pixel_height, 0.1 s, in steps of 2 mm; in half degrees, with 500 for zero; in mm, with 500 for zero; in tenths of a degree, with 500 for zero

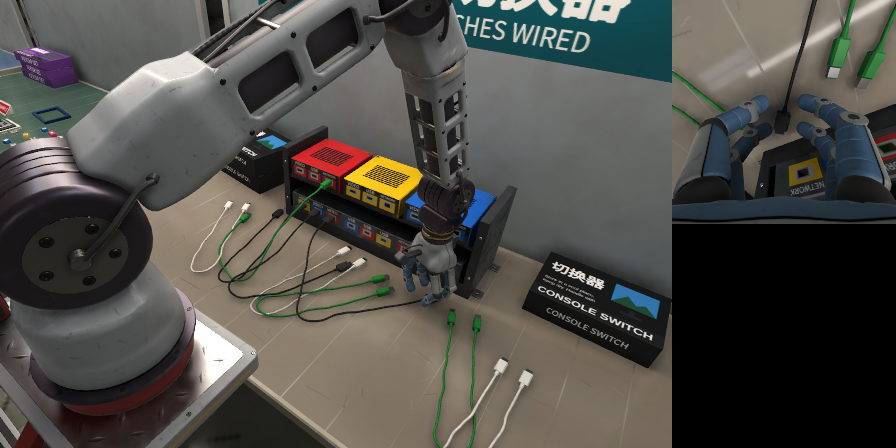R 205 644 637, 0 100 0, -48 0 88, 31, tips 19 -23 146, 18 23 146, -18 23 147, -18 -23 147. Base. Camera 1481, 1 59 80, 100 -2 0

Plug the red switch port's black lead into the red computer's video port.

R424292415500501500500t500500500i500500500m500501500r500500500 B500500500
